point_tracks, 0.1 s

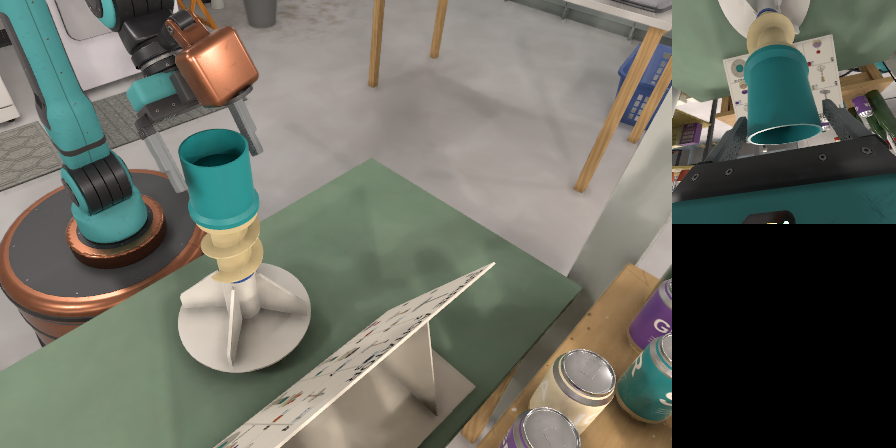R -149 -77 604, 40 88 25, 72 -47 51, 102. Base. Camera 724, 2 -72 -69
0: (170.6, 71.5, 0.575)
1: (173.9, 183.2, 0.573)
2: (255.8, 143.7, 0.635)
base: (0.000, 0.000, 0.000)

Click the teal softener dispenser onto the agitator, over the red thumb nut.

0: (164.6, 60.8, 0.572)
1: (168.0, 173.0, 0.570)
2: (250.9, 134.3, 0.632)
